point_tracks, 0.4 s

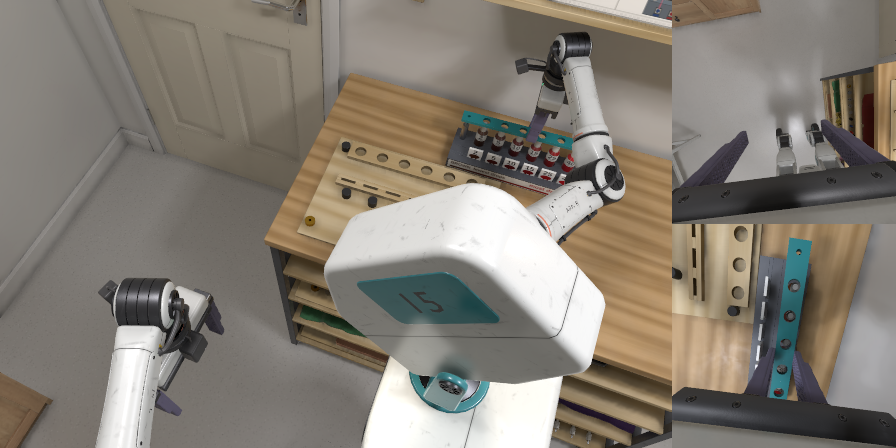R 485 -228 1349, 0 52 86, 36 -80 48, 31. L -224 227 873, 0 51 86, 37 -80 47, 128. Base. Camera 1172, 0 -51 -86
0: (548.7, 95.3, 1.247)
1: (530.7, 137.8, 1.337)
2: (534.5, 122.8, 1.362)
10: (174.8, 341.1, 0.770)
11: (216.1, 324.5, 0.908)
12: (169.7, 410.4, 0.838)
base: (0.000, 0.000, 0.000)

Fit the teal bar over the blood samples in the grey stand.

0: (548.0, 95.9, 1.248)
1: (531.1, 133.5, 1.346)
2: (532.7, 127.7, 1.356)
10: (174.8, 341.2, 0.770)
11: (216.1, 324.6, 0.908)
12: (169.7, 410.4, 0.838)
